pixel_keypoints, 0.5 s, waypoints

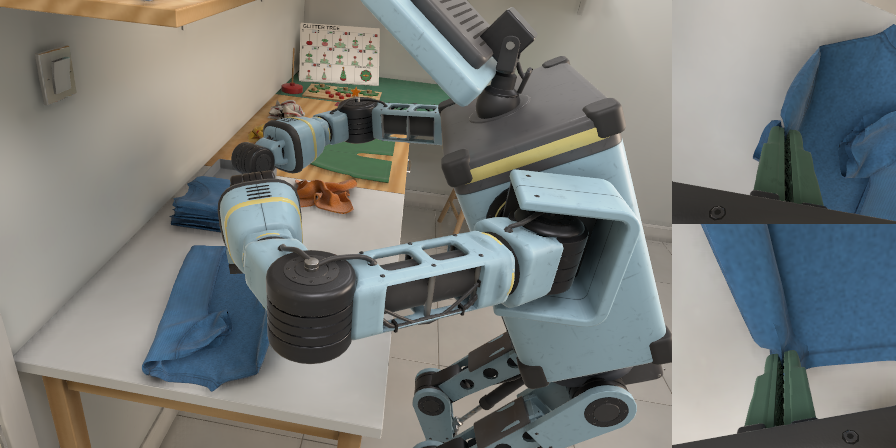R -160 44 1222, 8 87 49, -100 8 4, 3. L -118 135 930, 5 87 49, -100 5 2, 2. Base. Camera 691, 9 -87 -49

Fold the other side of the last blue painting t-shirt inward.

R411458499427524498420526498 L381519495391606495400605494 B500500500
